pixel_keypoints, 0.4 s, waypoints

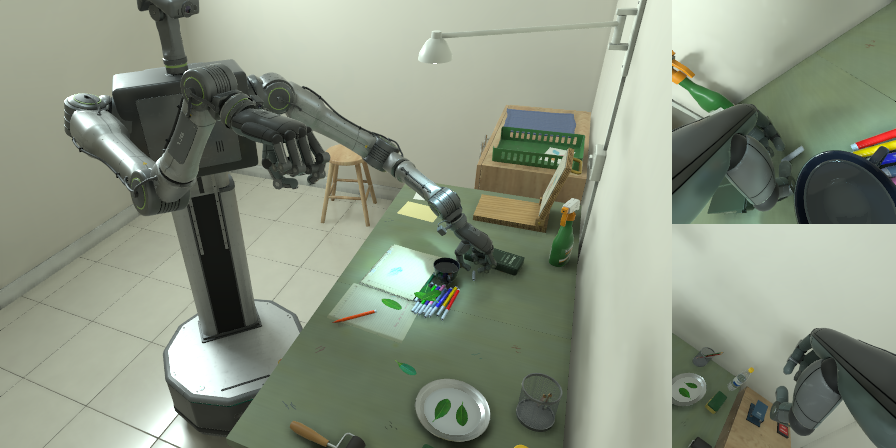R -56 -62 867, 30 93 19, 82 -15 -55, 11, tips 21 35 128, 21 76 130, 7 51 88, -12 48 79, -25 47 71. L 436 151 1565, 3 87 49, -94 -15 32, 8, tips 20 -37 128, 21 -75 130, 7 -51 88, -11 -48 78, -26 -46 71. Camera 1738, -5 -85 -53

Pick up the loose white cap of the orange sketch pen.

R445347500t500500500i500500500m500500500r500500500l500500500 L639527506630574505639577505t500500500i499501500m500500500r500500500l501499500
